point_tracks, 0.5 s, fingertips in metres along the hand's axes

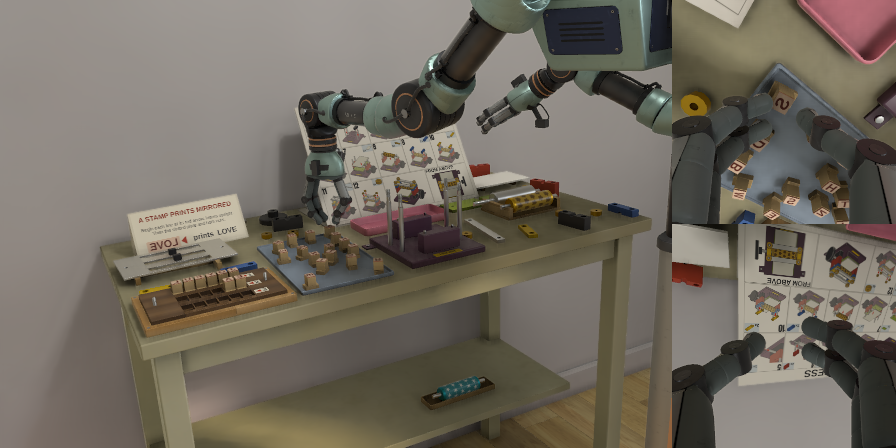R 358 -233 1576, -52 41 75, -72 24 -64, 29, tips 0 -24 146, 12 22 147, -12 22 147. L -17 -16 1479, 7 95 29, 86 9 -50, 18, tips 0 19 146, 12 -17 147, -12 -17 146. Base. Camera 479, -7 -95 -30
0: (527.4, 93.9, 1.487)
1: (495.4, 120.9, 1.592)
2: (483.2, 124.0, 1.561)
3 thumb: (0.000, -0.024, 0.146)
4 index: (0.012, 0.022, 0.147)
5 middle: (-0.012, 0.022, 0.147)
10: (323.3, 161.7, 1.444)
11: (334.8, 216.6, 1.470)
12: (319.8, 215.0, 1.489)
13 thumb: (0.000, 0.019, 0.146)
14 index: (0.012, -0.017, 0.147)
15 middle: (-0.012, -0.017, 0.146)
base: (0.000, 0.000, 0.000)

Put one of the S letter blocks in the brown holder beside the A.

0: (527.3, 93.9, 1.487)
1: (495.3, 121.0, 1.592)
2: (483.1, 124.1, 1.561)
10: (323.3, 170.4, 1.449)
11: (334.8, 224.8, 1.475)
12: (319.9, 223.1, 1.494)
13 thumb: (0.000, 0.018, 0.146)
15 middle: (-0.012, -0.016, 0.146)
